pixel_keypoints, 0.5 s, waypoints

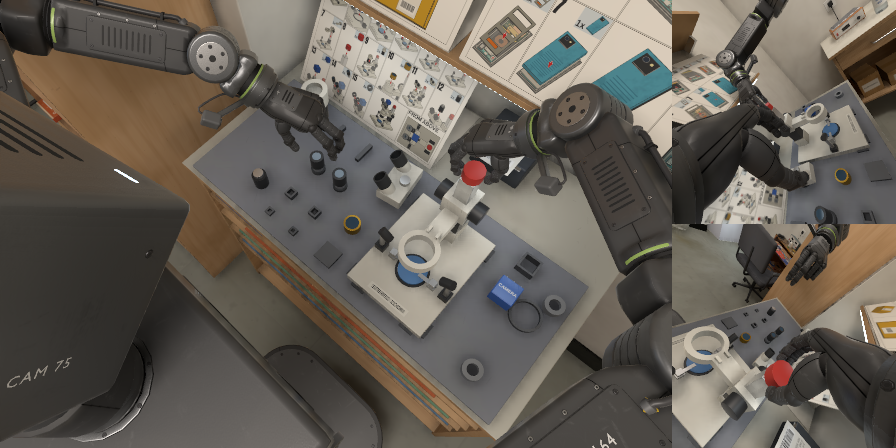R 216 -81 722, 4 42 91, -87 -43 23, 35, tips 13 15 104, 20 62 106, 6 63 106, -9 34 55, -18 33 50. L -35 -120 734, 29 49 83, -89 -18 41, 59, tips 13 -3 104, 20 -75 106, 5 -75 105, -8 -34 55, -17 -33 50. Base. Camera 883, -5 -42 -91

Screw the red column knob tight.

R657353501642434501629411501t502515497i499491498m499491497r500500498l501500500 L449306500455382501500391498t500501500m500500500r500500500l500500500 B500500500
